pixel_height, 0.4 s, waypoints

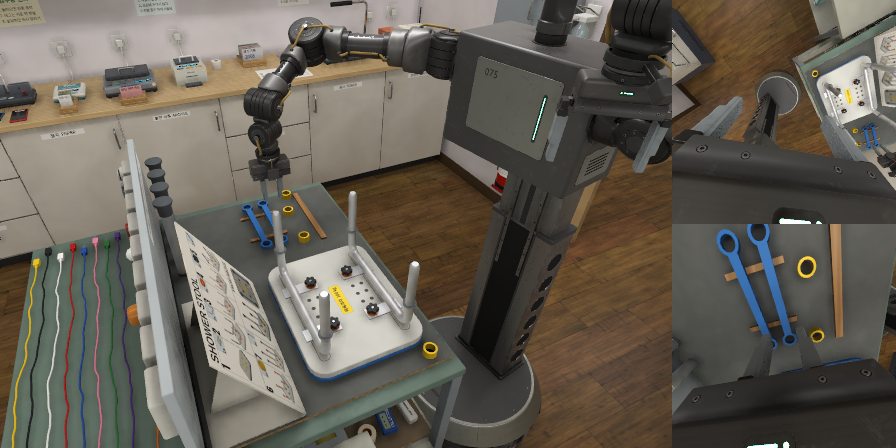R -196 729 1094, 1 100 0, 93 0 37, 34. L 385 319 575, 0 100 0, -96 0 29, 110. Base. Camera 876, 0 61 79, 100 1 0

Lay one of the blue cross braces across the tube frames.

R271200117500498500500 L594156557 B500500500
